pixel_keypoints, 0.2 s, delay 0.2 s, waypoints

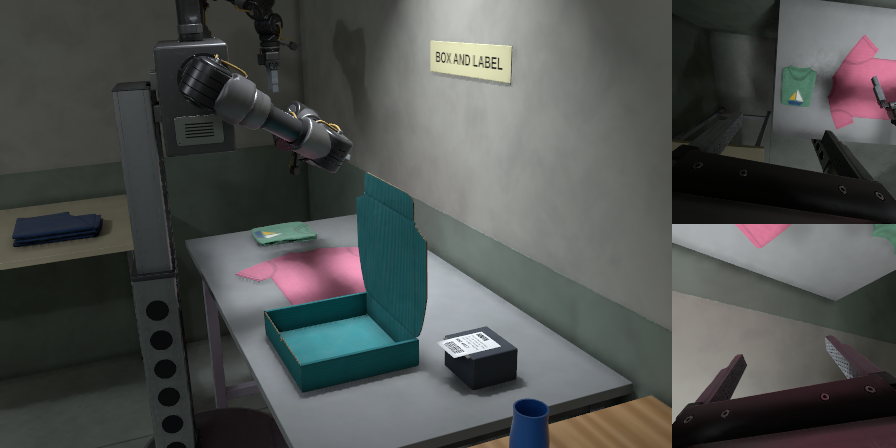R -10 -201 2181, 68 31 66, -72 12 69, 110. L -217 -473 2375, 4 95 30, 22 29 -93, 110. Base. Camera 781, -4 -95 -30

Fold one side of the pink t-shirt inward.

R469383500510403500482408501 L434242500 B500500500
